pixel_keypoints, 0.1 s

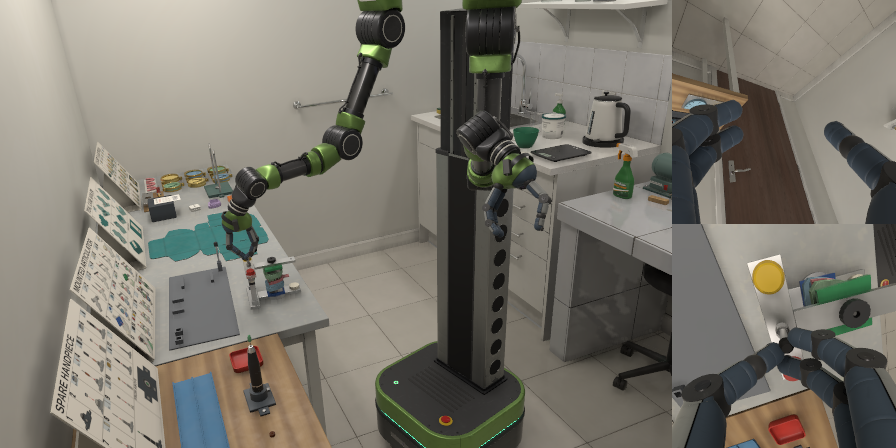R -279 94 1691, 17 90 40, 98 -20 3, 0, tips 0 -9 144, 12 12 147, -12 1 144. L 370 5 1111, -1 97 -24, 79 -14 -60, 67, tips 0 42 145, 12 -42 147, -12 -41 147. Base. Camera 1705, -8 -91 -40

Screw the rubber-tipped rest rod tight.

R400491505407544504411544498t500510495i500488495m500498499 L675419500702497498658507501t500500500i500500500m500500500 B500500500
